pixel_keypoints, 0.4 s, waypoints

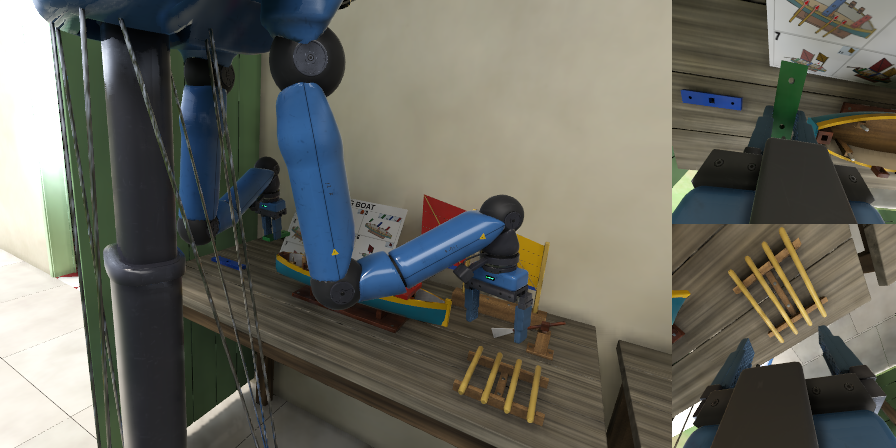R 315 198 765, 7 96 28, 59 19 -78, 94. L -211 33 1288, 1 91 41, 83 21 -51, 31. Base. Camera 529, 7 -96 -26

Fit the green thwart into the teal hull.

R660564500 L449466430454521438450519427 B500500500
